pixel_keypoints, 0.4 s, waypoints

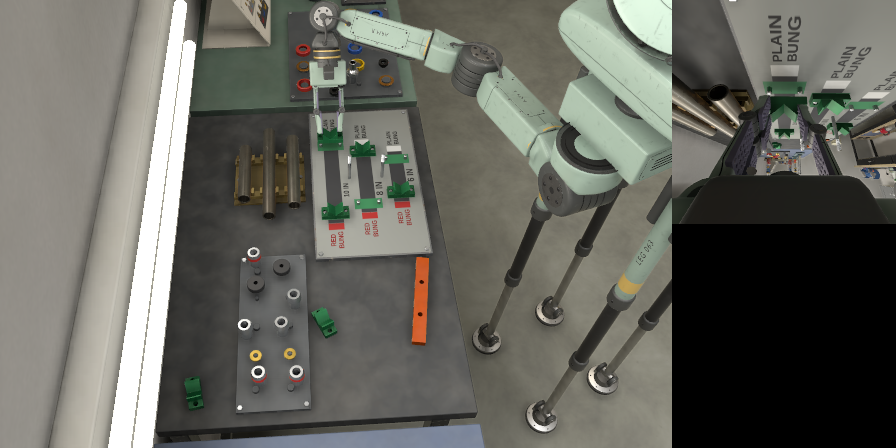R -15 -239 1560, 3 95 30, 100 -5 3, 34. Base. Camera 1165, -1 -60 -80

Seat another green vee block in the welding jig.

R491274501488351501497350501 B500500500
